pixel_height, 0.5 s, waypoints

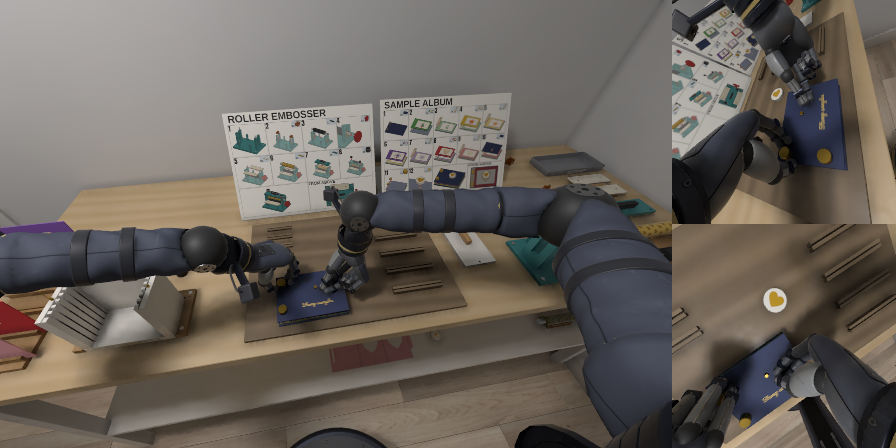R -22 526 318, -63 70 -35, 61 72 34, 0, tips 16 42 124, 24 52 125, 5 47 122, -10 41 60, -21 40 55. L -123 525 325, 0 100 0, -75 0 -67, 23, tips 15 -27 124, 23 -66 126, 6 -66 125, -10 -41 66, -22 -39 60. Base. Head -10 46. Camera 574, 0 72 70, 100 0 0

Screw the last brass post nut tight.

R325286046500500500500t500504498i499499500m501504502r500499500l500500500 L281280049500397499487t500494500i500509500m500505500r500500500l501500499
